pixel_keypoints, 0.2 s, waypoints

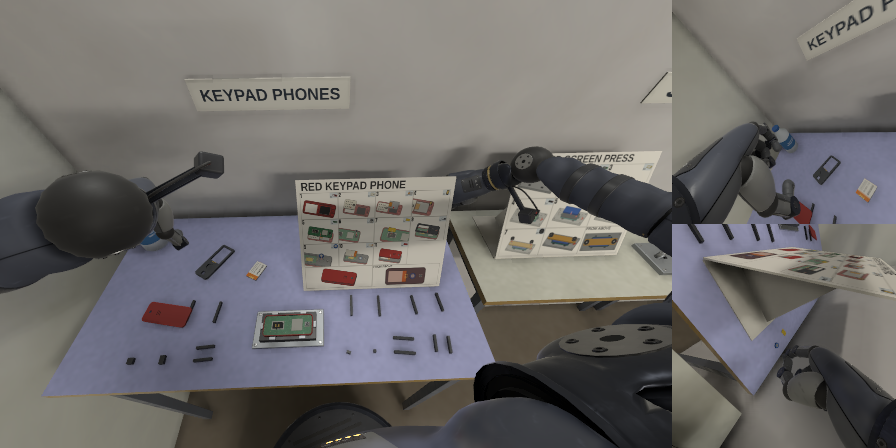R 319 -63 730, 9 14 99, -98 16 7, 0, tips 33 78 94, 29 110 121, 5 40 64, -10 38 59, -22 37 54. L -272 2 430, -8 46 88, 66 69 -30, 28, tips 16 -17 107, 16 -77 108, 6 -44 74, -10 -40 66, -22 -39 59. Base. Head -19 49. Camera 609, 0 -66 -75

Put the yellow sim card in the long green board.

R614459539602469533595471534t500500500i500500500m500500501r500500500l500500500 L289434499343517497328484501t500500500i500500500m500500500r500500500l500500500 B500500500 E500500
